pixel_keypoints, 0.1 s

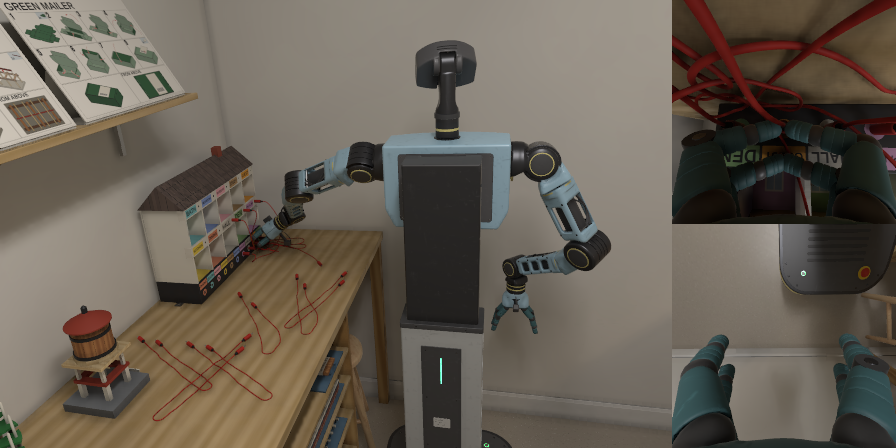R 598 341 1808, 8 93 36, -96 -2 28, 112, tips 19 -66 131, 19 66 131, -19 66 131, -19 -66 131. L -316 67 2112, -73 49 47, -30 38 -88, 2, tips 19 8 108, 19 -10 109, -19 -5 107, -19 4 107. Base. Camera 1681, -8 -93 -36

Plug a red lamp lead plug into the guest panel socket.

R677603500696652500655647500r500500500 L437501500416525502417523497t500484485i500523474m500520478r500480478
